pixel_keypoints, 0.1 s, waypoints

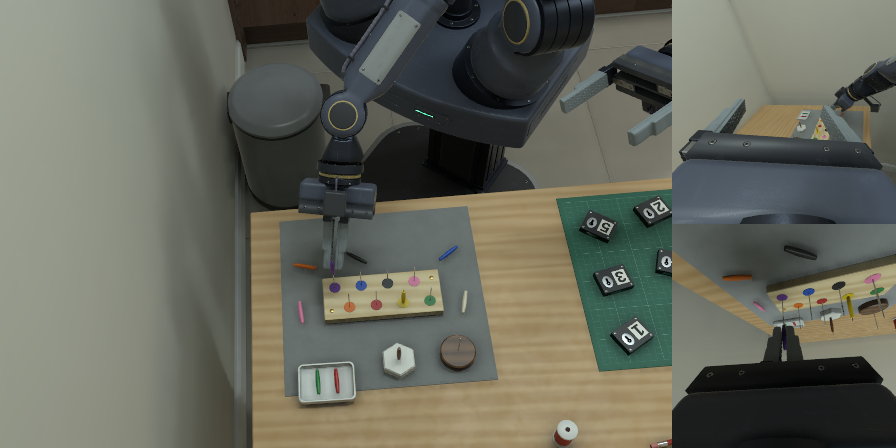R -4 56 1235, -7 98 21, 99 10 -12, 6. L 336 -134 1022, -82 54 -20, -47 -43 77, 110. Camera 1159, -5 -53 -85

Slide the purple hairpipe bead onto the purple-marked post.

R502438501490553501504554502 L833270500728316500802367500
